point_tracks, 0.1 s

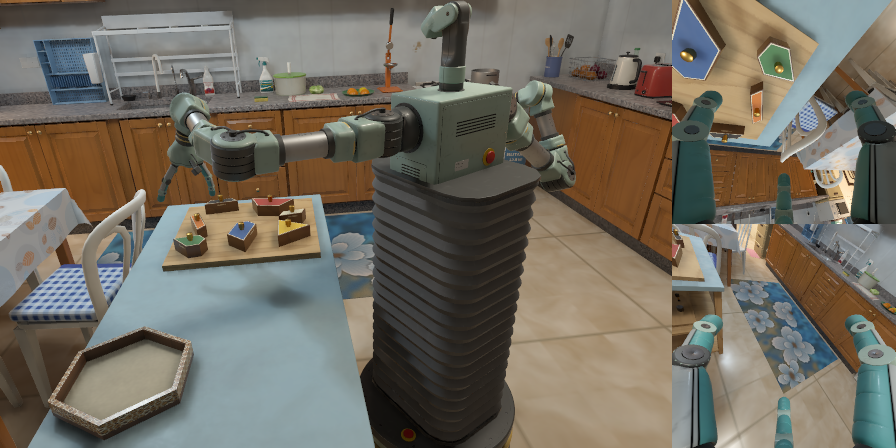R 496 -394 1629, -73 15 67, 62 -28 74, 142, tips 0 -82 147, 71 41 147, -71 41 147. L -438 -109 1265, -28 75 60, -45 45 -77, 142, tips 0 82 147, 71 -41 147, -71 -41 147. Base. Camera 665, -4 -90 -43
0: (501.8, 105.2, 1.548)
1: (460.8, 118.3, 1.569)
2: (478.1, 113.8, 1.688)
3: (0.000, -0.082, 0.147)
4: (0.071, 0.041, 0.147)
5: (-0.071, 0.041, 0.147)
10: (185.2, 149.1, 1.193)
11: (160.5, 196.2, 1.203)
12: (201.4, 174.4, 1.328)
13: (0.000, 0.082, 0.147)
14: (0.071, -0.041, 0.147)
15: (-0.071, -0.041, 0.147)
base: (0.000, 0.000, 0.000)

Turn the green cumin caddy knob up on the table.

0: (501.7, 105.2, 1.548)
1: (460.8, 118.3, 1.569)
2: (478.0, 113.8, 1.688)
10: (182.4, 151.2, 1.191)
11: (161.3, 200.5, 1.194)
12: (196.3, 176.5, 1.325)
